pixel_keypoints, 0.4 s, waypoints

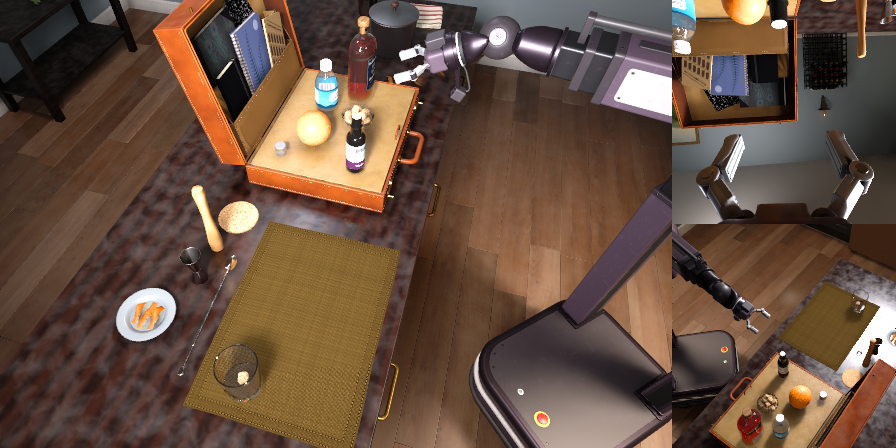R 123 -312 919, -88 12 46, -21 77 -61, 70. Camera 895, -1 -62 -79

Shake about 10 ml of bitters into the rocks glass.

R615274543561278539555316541
